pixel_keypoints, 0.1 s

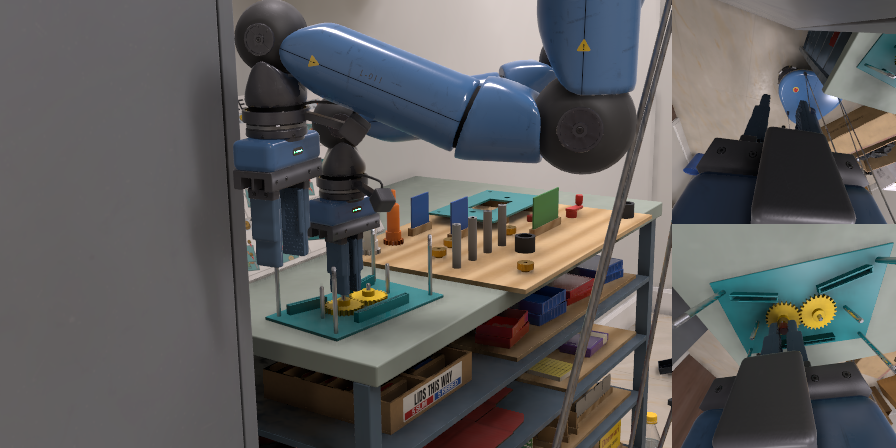R 13 81 1341, 4 97 24, 69 -20 70, 13. L -57 27 1042, 4 97 24, 51 -23 83, 39. Base. Camera 451, -4 -97 -24

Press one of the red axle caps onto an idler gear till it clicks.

R506469502504598505514592498 L441370500 B500500500
